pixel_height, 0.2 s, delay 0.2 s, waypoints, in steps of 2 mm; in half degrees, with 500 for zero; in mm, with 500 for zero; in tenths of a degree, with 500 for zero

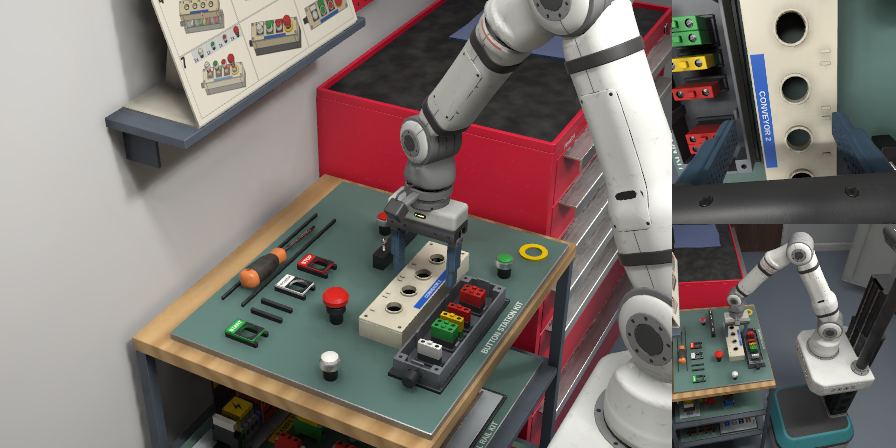R 108 925 1299, -3 100 -4, -86 0 52, 78. Base. Camera 1799, -2 54 84, 100 3 0

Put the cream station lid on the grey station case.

R416269436505500498500 B500500500
